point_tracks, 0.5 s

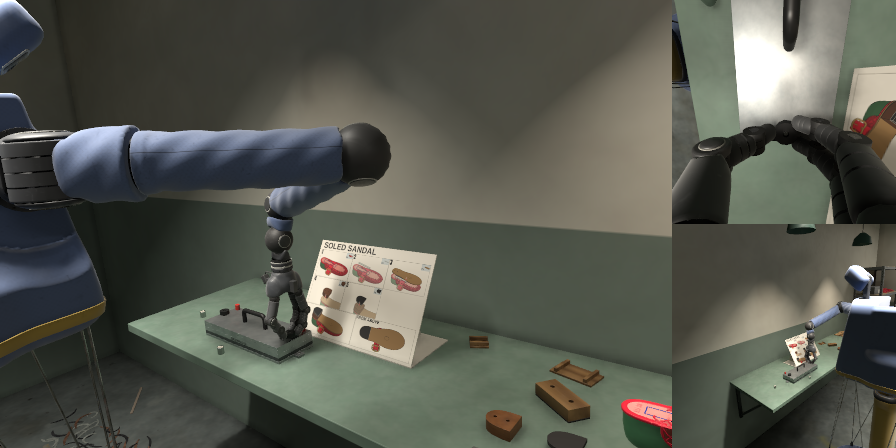R -134 299 1342, 8 98 19, 69 -19 70, 19, tips 0 -22 176, 15 19 177, -15 22 178. Base. Camera 620, -8 -98 -20
0: (283.3, 288.6, 1.319)
1: (282.2, 331.5, 1.329)
2: (292.8, 326.6, 1.356)
3: (0.000, -0.022, 0.176)
4: (0.015, 0.019, 0.177)
5: (-0.015, 0.022, 0.178)
base: (0.000, 0.000, 0.000)

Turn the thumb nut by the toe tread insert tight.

0: (283.3, 286.1, 1.318)
1: (282.7, 329.7, 1.323)
2: (292.3, 323.7, 1.359)
3: (0.000, -0.025, 0.176)
4: (0.015, 0.022, 0.177)
5: (-0.015, 0.024, 0.178)
